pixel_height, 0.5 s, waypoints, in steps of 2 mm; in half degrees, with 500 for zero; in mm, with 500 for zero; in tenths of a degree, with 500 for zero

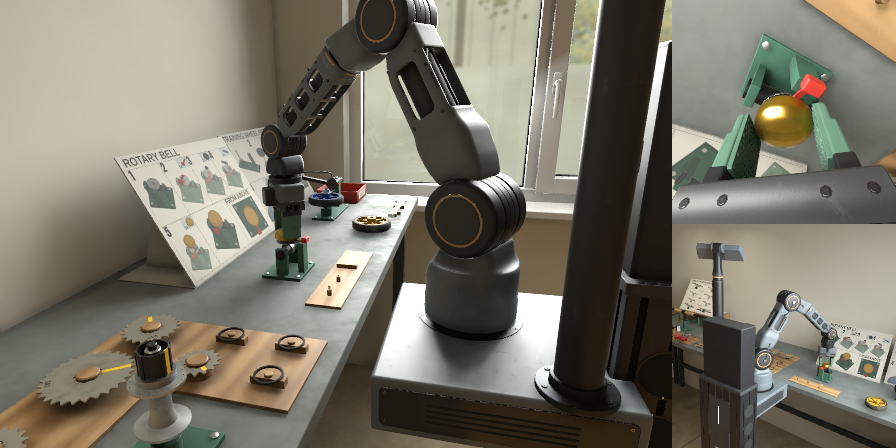R -109 285 938, -1 100 0, 37 1 -93, 52. Base. Camera 1206, 0 28 96, 100 2 0

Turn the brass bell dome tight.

R286228460499630501494 B500500500
